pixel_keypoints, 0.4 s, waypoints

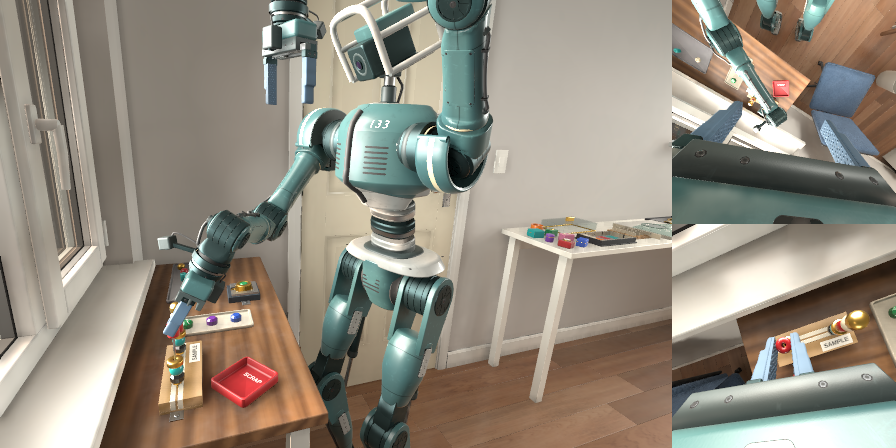R -304 188 676, -53 84 10, -22 -25 94, 19. L -89 -236 678, -4 96 26, 66 22 -72, 110. Base. Camera 1287, 4 -96 -26

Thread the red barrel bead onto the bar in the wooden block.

R369581506337665520340656493
